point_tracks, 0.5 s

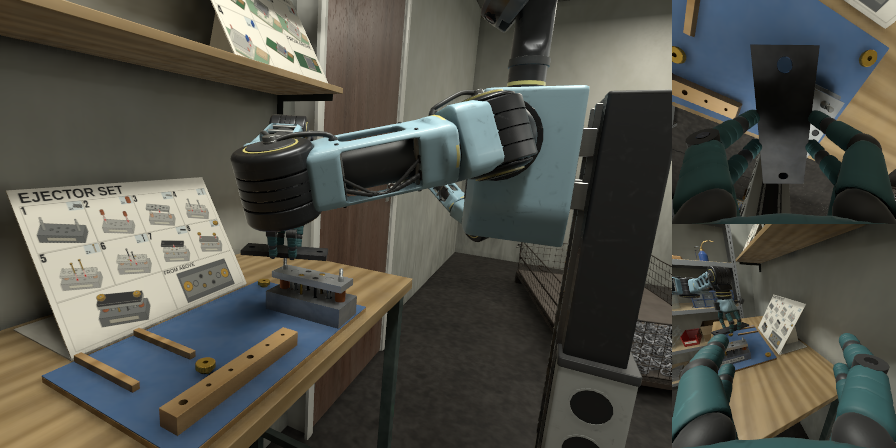R 105 -170 1175, -83 15 -54, -56 -22 80, 112, tips 19 -66 131, 19 66 131, -19 66 131, -19 -66 131. L -99 46 765, -5 98 20, 6 -20 98, 49, tips 19 33 130, 19 -33 131, -19 -33 131, -19 33 131. Base. Camera 1226, 4 -98 -20
0: (398.5, 164.7, 1.240)
1: (383.8, 169.6, 1.122)
2: (356.4, 165.3, 1.227)
3: (0.019, -0.066, 0.131)
4: (0.019, 0.066, 0.131)
5: (-0.019, 0.066, 0.131)
6: (-0.019, -0.066, 0.131)
10: (286.7, 185.8, 0.740)
11: (288.2, 241.8, 0.798)
12: (281.8, 250.8, 0.731)
13: (0.019, 0.033, 0.130)
14: (0.019, -0.033, 0.131)
15: (-0.019, -0.033, 0.131)
16: (-0.019, 0.033, 0.131)
base: (0.000, 0.000, 0.000)

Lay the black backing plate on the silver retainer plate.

0: (398.7, 164.8, 1.241)
1: (384.0, 169.7, 1.123)
2: (356.6, 165.3, 1.228)
10: (313.8, 191.5, 0.776)
11: (318.0, 246.0, 0.825)
12: (305.7, 252.0, 0.776)
13: (0.019, 0.003, 0.121)
14: (0.019, 0.013, 0.110)
15: (-0.019, 0.011, 0.111)
16: (-0.019, -0.012, 0.111)
